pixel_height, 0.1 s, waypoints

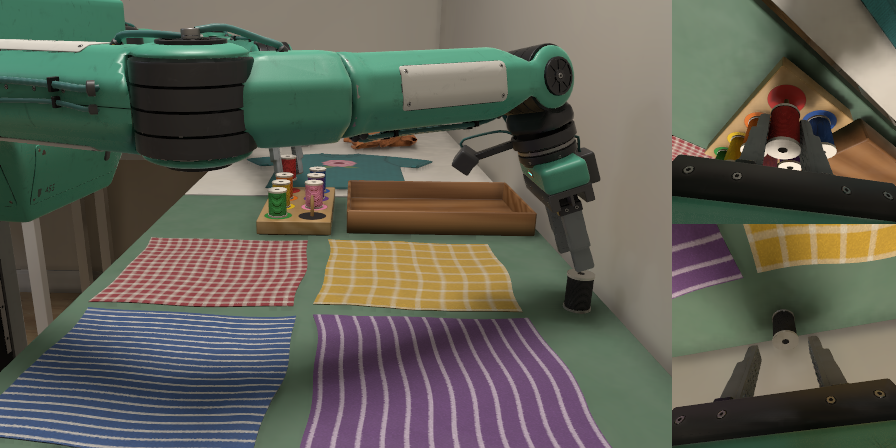R 283 246 700, 34 94 -1, 4 0 100, 52. L -89 253 1175, 16 94 -30, 88 0 47, 30. Base. Camera 321, 0 29 96, 100 -1 0

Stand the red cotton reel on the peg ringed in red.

R573250074500500502500 L288170065500500500494 B500500500
